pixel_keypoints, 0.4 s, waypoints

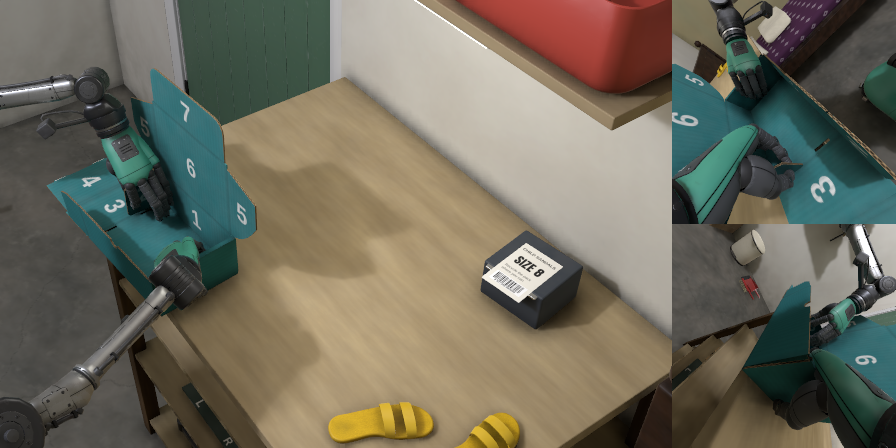R -235 102 1587, 35 37 86, -59 -62 51, 6, tips 13 32 124, 21 52 125, 4 54 125, -13 55 122, -28 56 109. L -363 -45 1707, -1 58 82, -60 -66 46, 27, tips 16 -38 123, 20 -55 123, -2 -106 125, -15 -109 121, -29 -106 101. Base. Camera 1978, 0 -73 -68

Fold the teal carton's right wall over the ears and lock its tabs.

R326570509366610509360597507t503509498i500498499m500499499r500499499l500499500 L289394498294446498306469499t500500500i500501500m500506501r501506501l500506503 B500500500
